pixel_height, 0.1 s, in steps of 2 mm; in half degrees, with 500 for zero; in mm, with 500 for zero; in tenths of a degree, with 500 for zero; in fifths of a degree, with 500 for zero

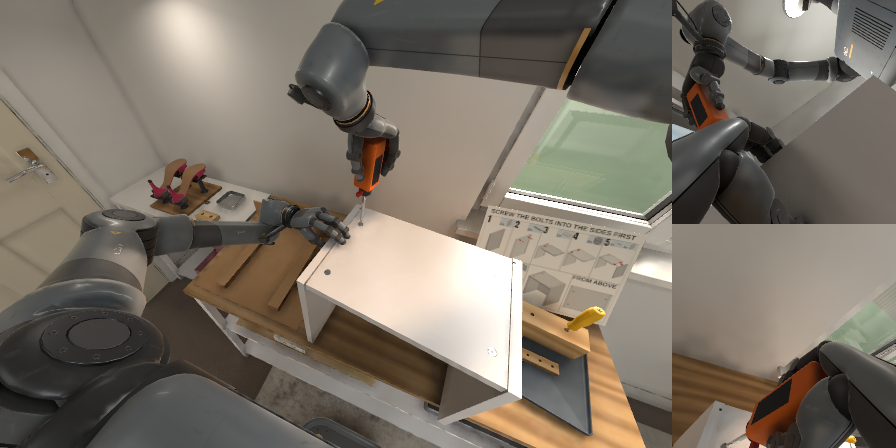R 67 265 431, 5 100 2, 73 -5 68, 36, tips 12 18 122, 25 69 125, 6 72 126, -14 61 121. L -1 454 387, 77 46 -44, -38 89 26, 66, tips 17 -6 123, 27 -89 125, 6 -88 125, -13 -40 67. Base. Head 22 45. Camera 1532, 0 71 71, 100 0 0

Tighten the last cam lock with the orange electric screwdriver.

R368167633499500500485t507533490i498478492m500485495r500500500 L336248530497500500486t504471497i497535494m500533491r500500500 E500500
